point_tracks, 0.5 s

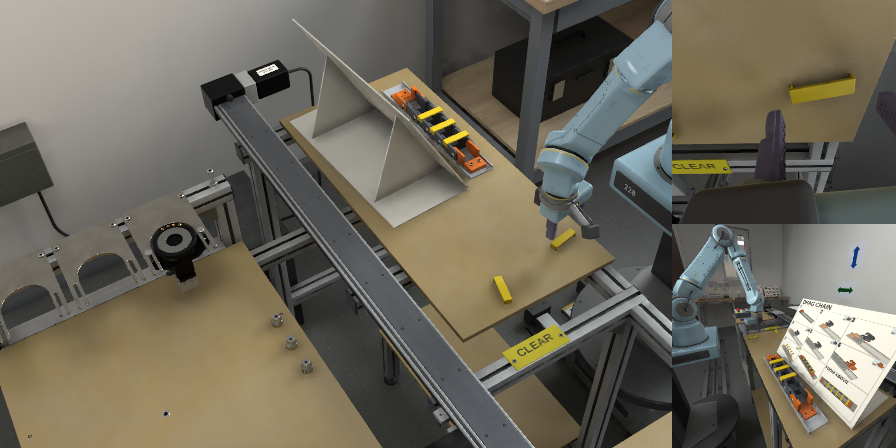R 414 15 1623, 7 68 73, 76 -51 41, 68. Base. Camera 1272, -7 -68 -73
0: (559.6, 185.8, 1.536)
1: (536.6, 242.6, 1.605)
2: (566.8, 218.9, 1.641)
base: (0.000, 0.000, 0.000)

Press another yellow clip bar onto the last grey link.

0: (559.9, 192.2, 1.545)
1: (537.1, 248.6, 1.614)
2: (567.1, 224.9, 1.650)
